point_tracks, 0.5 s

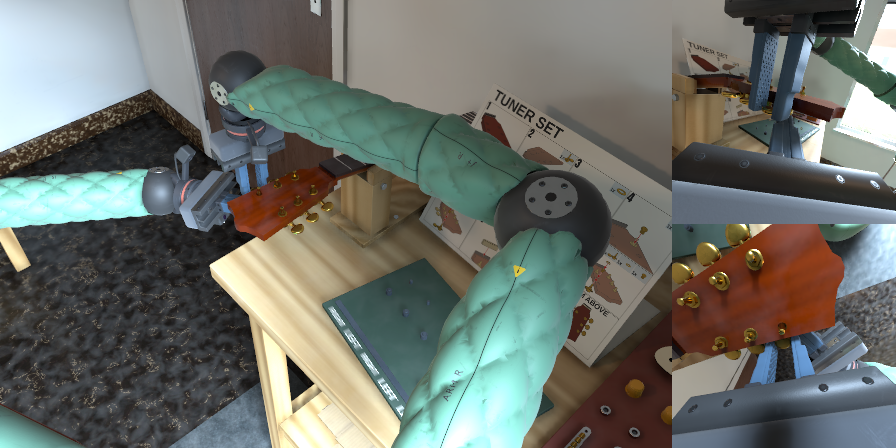R -140 -64 1078, 1 70 71, -84 40 -38, 21. L -136 -27 1078, 90 16 -41, -41 65 -64, 0. Base. Camera 1719, -1 -70 -71
0: (244.9, 128.7, 0.992)
1: (263.3, 181.1, 1.085)
2: (242.0, 190.1, 1.070)
10: (198.4, 196.9, 1.127)
11: (252.5, 210.8, 1.071)
12: (258.2, 203.4, 1.084)
base: (0.000, 0.000, 0.000)

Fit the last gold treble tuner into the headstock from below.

0: (244.7, 129.3, 0.993)
1: (266.9, 180.1, 1.089)
2: (237.8, 192.4, 1.067)
10: (199.0, 197.3, 1.126)
11: (252.8, 210.3, 1.070)
12: (258.5, 202.8, 1.082)
